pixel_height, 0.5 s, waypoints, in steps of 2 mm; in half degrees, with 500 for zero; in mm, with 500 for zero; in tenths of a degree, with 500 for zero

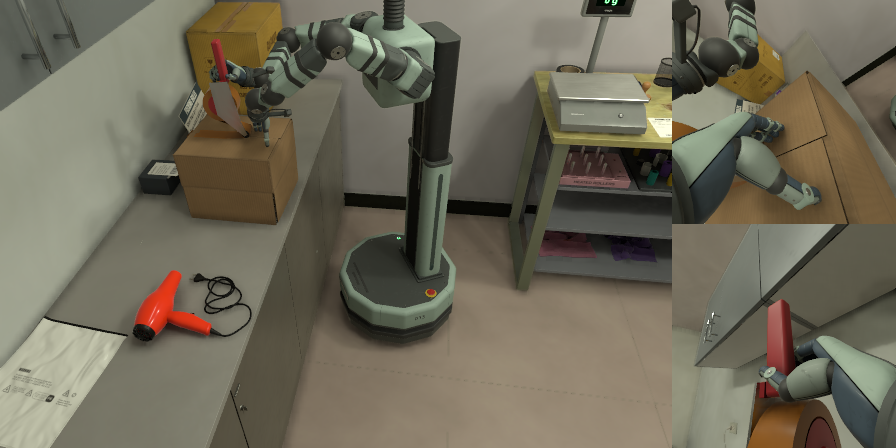R -374 641 1463, -18 1 -98, -65 -75 11, 5, tips 32 32 100, 15 56 105, 4 44 102, -11 49 100. L -266 832 1439, -1 100 3, 23 3 -97, 81, tips 13 9 102, 18 -89 104, 3 -90 105, -10 -90 102. Base. Camera 1895, -3 64 76, 100 4 0

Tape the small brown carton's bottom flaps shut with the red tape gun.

R199079623498500487495t491538474i501469485m500489496r501496499 L264137528501499499500t503498500i500500500m499502500r500500500 B500500500
